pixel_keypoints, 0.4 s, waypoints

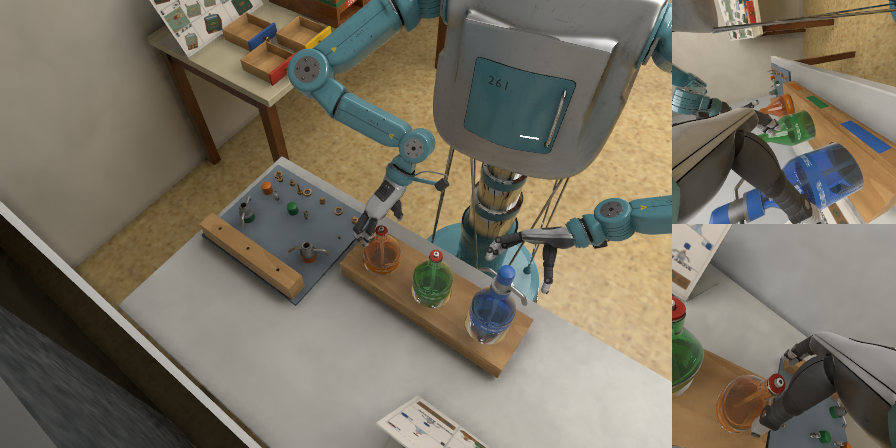R 106 11 1155, 5 59 81, -81 50 -31, 93, tips 15 -9 124, 22 99 126, 5 100 126. L 398 108 1085, -49 86 16, 75 50 -44, 96, tips 15 20 119, 21 -113 120, 4 -114 121. Base. Camera 1896, -9 -57 -82

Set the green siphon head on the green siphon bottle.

R545454494563484495524522493t500497499i502507498m501506499 L704500505t500500500i500500500m500500500 B500500500
